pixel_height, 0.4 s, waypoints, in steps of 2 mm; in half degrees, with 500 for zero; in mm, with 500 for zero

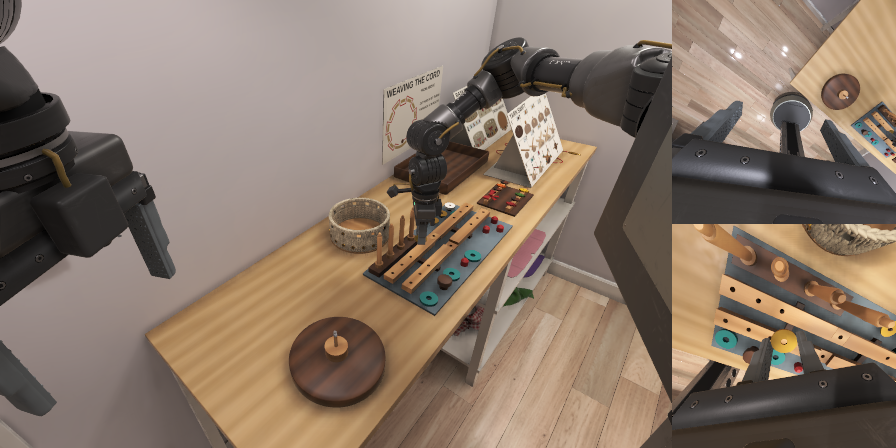R 205 634 821, 0 100 0, 10 0 100, 34. L -178 201 178, 0 100 0, 28 0 96, 110. Camera 1552, -3 58 82, 100 5 0

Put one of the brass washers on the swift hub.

R395263465499502500466 L104317676
